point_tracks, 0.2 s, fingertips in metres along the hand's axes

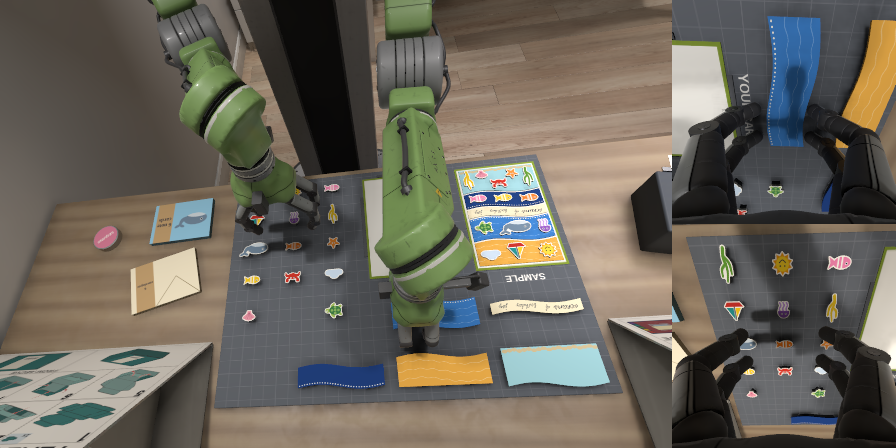R -89 -12 629, 15 46 88, 99 -10 -11, 78, tips 18 -47 146, 18 47 147, -18 47 147, -18 -47 147. L 123 139 581, 14 46 88, 3 88 -47, 51, tips 18 34 147, 18 -34 147, -18 -34 147, -18 34 147. Base. Camera 1415, -15 -46 -88
0: (261.1, 176.7, 0.523)
1: (256.3, 218.9, 0.634)
2: (311.3, 213.3, 0.623)
3 thumb: (0.018, -0.047, 0.146)
4 index: (0.018, 0.047, 0.147)
5 middle: (-0.018, 0.047, 0.147)
6 ring: (-0.018, -0.047, 0.147)
10: (415.0, 286.9, 0.476)
11: (414.3, 332.1, 0.565)
12: (408.4, 287.9, 0.598)
13 thumb: (0.018, 0.034, 0.147)
14 index: (0.018, -0.034, 0.147)
15 middle: (-0.018, -0.034, 0.147)
16 ring: (-0.018, 0.034, 0.147)
base: (0.000, 0.000, 0.000)

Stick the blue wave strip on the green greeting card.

0: (261.1, 176.5, 0.523)
1: (256.1, 218.8, 0.634)
2: (311.4, 213.2, 0.623)
3 thumb: (0.018, -0.048, 0.147)
4 index: (0.018, 0.047, 0.146)
5 middle: (-0.018, 0.047, 0.146)
6 ring: (-0.018, -0.047, 0.146)
10: (415.6, 286.0, 0.472)
11: (414.2, 326.8, 0.565)
12: (409.6, 291.8, 0.591)
13 thumb: (0.018, 0.026, 0.145)
14 index: (0.018, -0.023, 0.145)
15 middle: (-0.018, -0.023, 0.145)
16 ring: (-0.018, 0.023, 0.145)
